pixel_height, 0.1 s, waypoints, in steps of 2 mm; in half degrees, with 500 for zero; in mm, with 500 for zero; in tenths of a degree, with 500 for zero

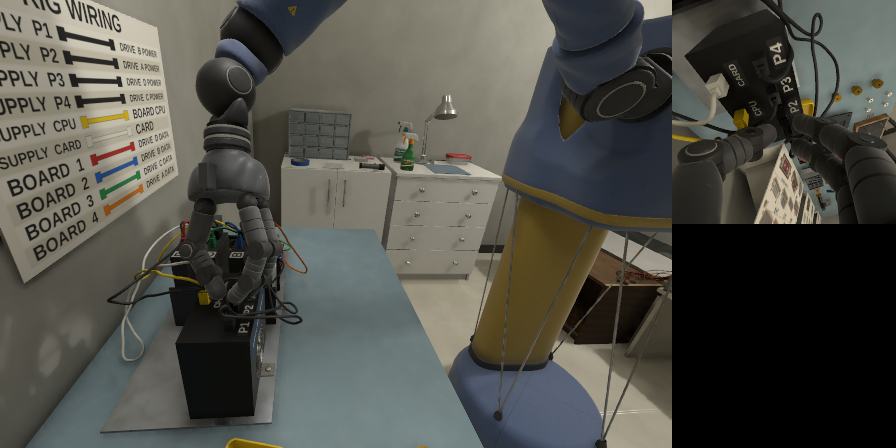R -123 245 329, 10 89 -44, 95 -21 -22, 16, tips 0 -20 176, 15 19 178, -15 19 178. Base. Camera 1231, 3 41 91, 100 -7 0

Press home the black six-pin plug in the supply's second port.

R229275500501500500499t500500500i500499500m500499500 B500500500
